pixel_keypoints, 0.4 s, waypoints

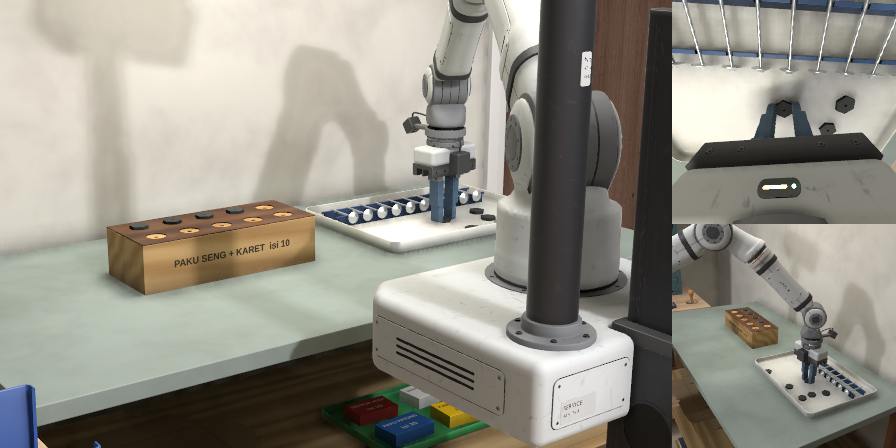R 187 -19 1950, 0 97 26, 74 -17 65, 23. Base. Camera 506, 0 -97 -26

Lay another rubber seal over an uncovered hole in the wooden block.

R607364497598469498612463496 B500500500
